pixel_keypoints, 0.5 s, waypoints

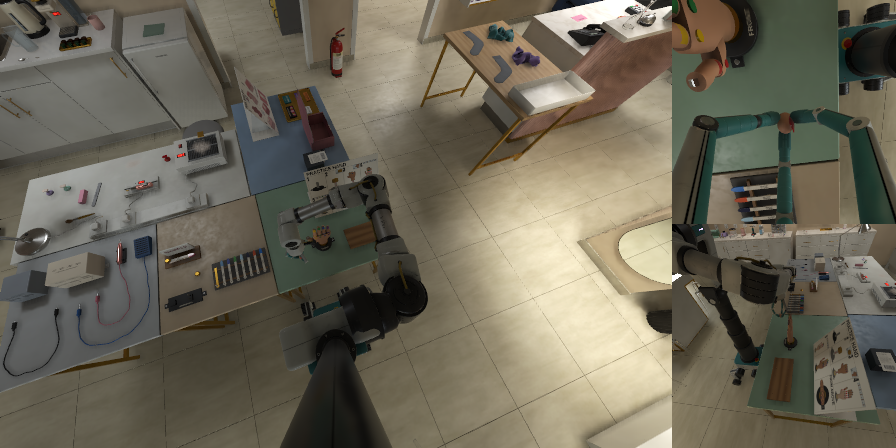R -176 163 1125, 1 40 92, -32 87 -38, 13, tips 0 -11 198, 12 8 199, -11 8 199. Base. Camera 1234, 0 -40 -92

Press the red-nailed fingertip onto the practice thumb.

R465500473469513473467517479t500514495i480488491m520488491 B500500500
